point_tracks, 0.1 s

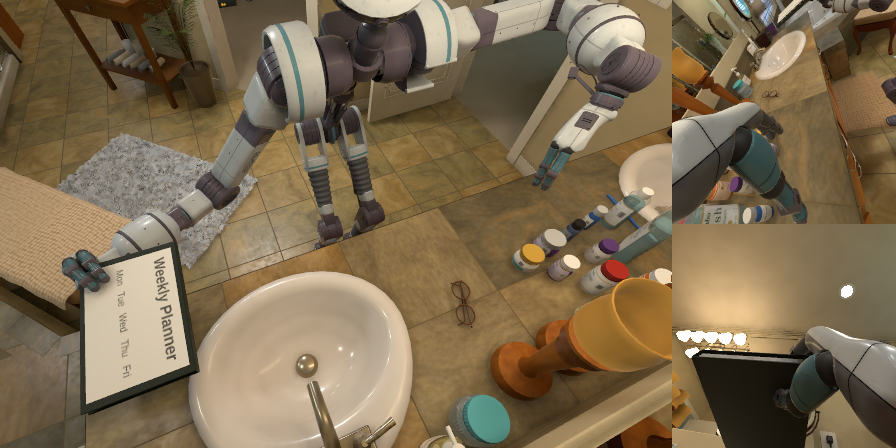R -505 134 709, 80 34 -49, -19 -64 -75, 21, tips 22 37 152, 30 78 154, 6 79 154. L 588 -157 874, 13 56 82, 68 -65 34, 119, tips 21 14 152, 30 -130 154, 6 -130 154. Camera 788, 0 -56 -83
0: (82.5, 262.0, 0.768)
1: (112.0, 288.4, 0.724)
2: (98.6, 279.2, 0.694)
3: (0.022, 0.037, 0.152)
4: (0.030, 0.078, 0.154)
5: (0.006, 0.079, 0.154)
10: (573.0, 129.5, 0.776)
11: (563.3, 150.4, 0.897)
12: (540.0, 180.4, 0.850)
13: (0.021, 0.014, 0.152)
14: (0.030, -0.130, 0.154)
15: (0.006, -0.130, 0.154)

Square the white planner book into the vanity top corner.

0: (73.3, 275.7, 0.799)
1: (99.1, 298.7, 0.749)
2: (90.8, 293.3, 0.731)
3: (0.025, 0.069, 0.141)
4: (0.029, 0.057, 0.146)
5: (0.007, 0.069, 0.150)
10: (573.1, 129.5, 0.776)
11: (563.4, 150.3, 0.898)
12: (540.1, 180.4, 0.850)
14: (0.030, -0.129, 0.154)
